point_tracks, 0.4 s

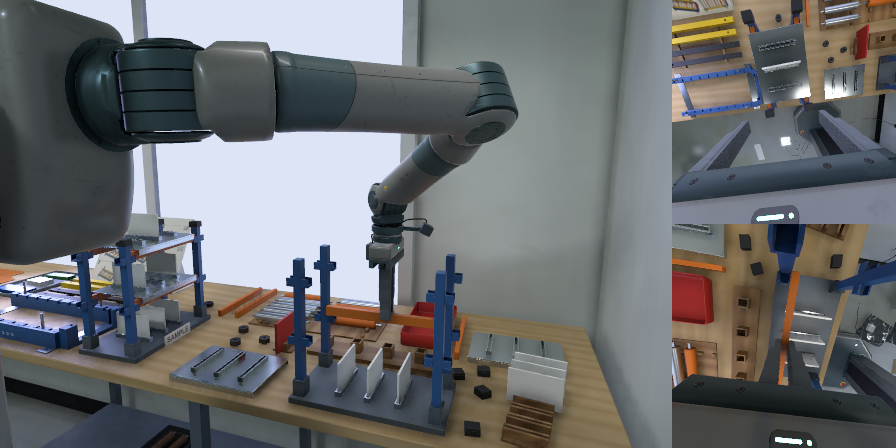R 114 201 1019, 1 99 16, -36 15 -92, 12. L -594 -159 1150, 0 99 16, 94 5 -35, 128. Base. Camera 1342, 0 -99 -17
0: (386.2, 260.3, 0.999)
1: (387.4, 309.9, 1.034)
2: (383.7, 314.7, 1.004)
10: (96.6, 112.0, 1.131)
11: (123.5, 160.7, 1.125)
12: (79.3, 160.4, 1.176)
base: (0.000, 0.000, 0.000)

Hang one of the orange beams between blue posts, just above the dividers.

0: (387.9, 258.9, 1.009)
1: (388.3, 308.9, 1.038)
2: (386.1, 311.9, 1.019)
10: (96.6, 111.9, 1.130)
11: (123.5, 160.6, 1.124)
12: (79.3, 160.3, 1.176)
